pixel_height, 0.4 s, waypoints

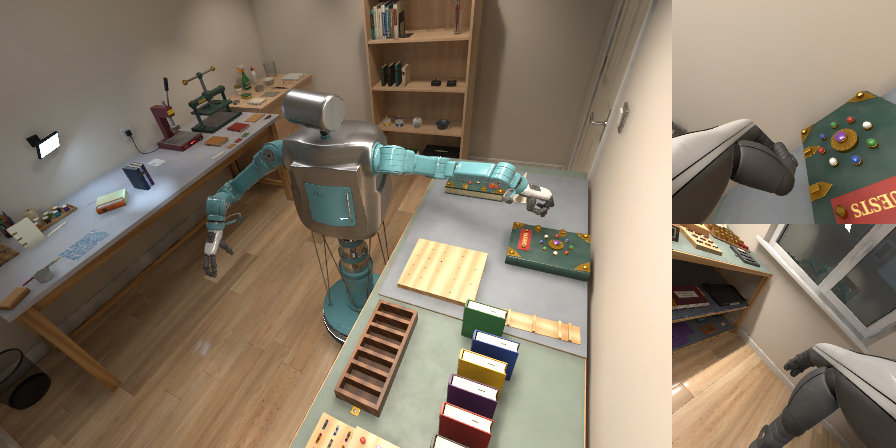R -577 886 921, 0 100 0, -37 0 -93, 96, tips 15 -12 123, 21 106 124, 4 106 125. L 619 892 998, 24 97 -5, -95 24 19, 0, tips 33 -57 86, 17 -51 126, 6 -44 81. Base. Camera 1014, -10 63 77, 99 15 0

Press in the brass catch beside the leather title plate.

R221262129 L540214118500501500500t489513497i500504499m500501493 B500500500
